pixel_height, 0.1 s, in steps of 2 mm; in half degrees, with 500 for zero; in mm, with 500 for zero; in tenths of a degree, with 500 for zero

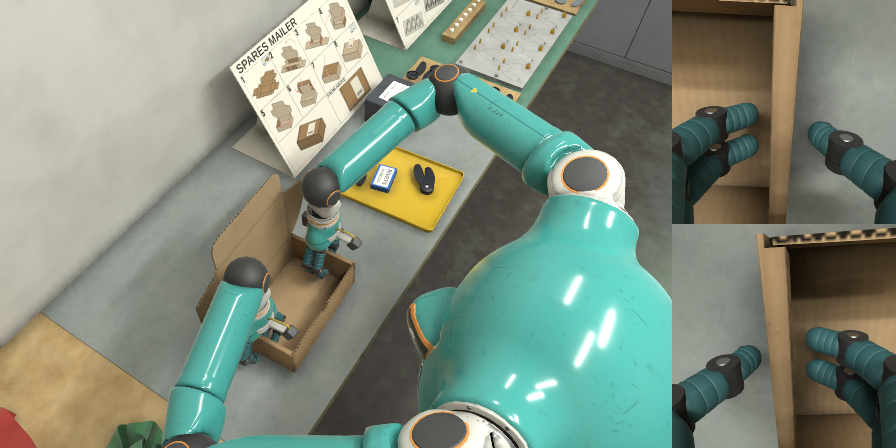R -28 1045 710, 1 100 1, -51 2 -86, 29, tips 0 -24 145, 12 22 146, -12 22 145. L -146 1044 514, 0 100 0, -50 0 -87, 32, tips 0 25 145, 12 -24 146, -12 -24 145. Base. Camera 1881, 0 79 61, 100 1 0

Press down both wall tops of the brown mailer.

R325247438501500499503t500499500i500502501m500502501 L257338438498500501501t500501500i500500500m500500501 B500500500
